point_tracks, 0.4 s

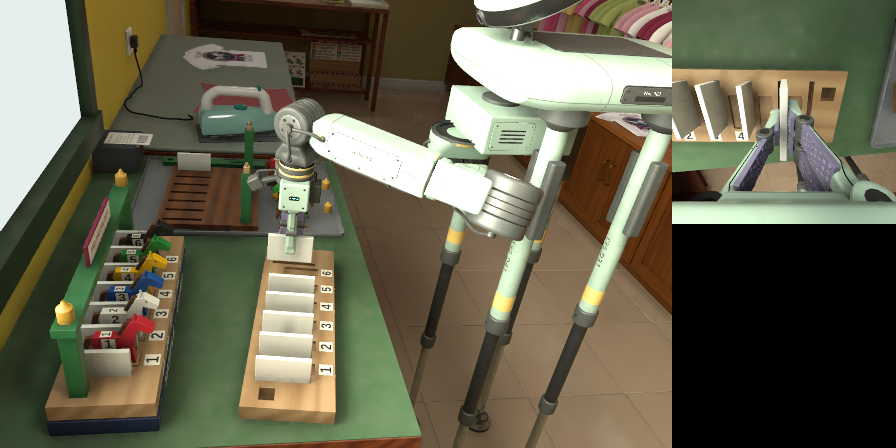R -87 37 1064, -11 85 51, -2 -51 86, 6. Base. Camera 1524, 10 -86 -50
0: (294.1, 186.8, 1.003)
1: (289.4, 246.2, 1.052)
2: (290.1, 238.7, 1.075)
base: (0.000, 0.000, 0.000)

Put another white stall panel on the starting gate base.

0: (297.6, 193.0, 1.003)
1: (293.3, 251.3, 1.055)
2: (293.8, 245.6, 1.072)
